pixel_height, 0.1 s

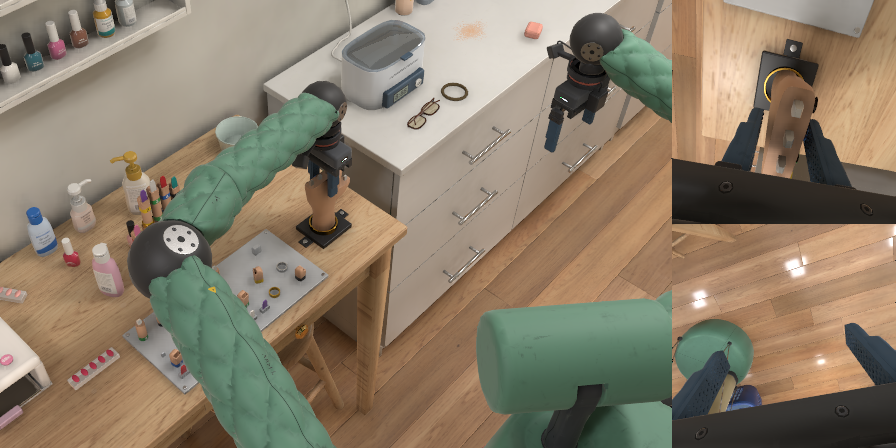R 457 1044 1207, 0 100 0, 73 0 68, 110. L -15 1187 1200, 0 100 1, -73 0 69, 39. Base. Camera 1313, 1 74 68, 100 -1 0

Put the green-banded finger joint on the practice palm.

R569130268 L323182130 B500500500
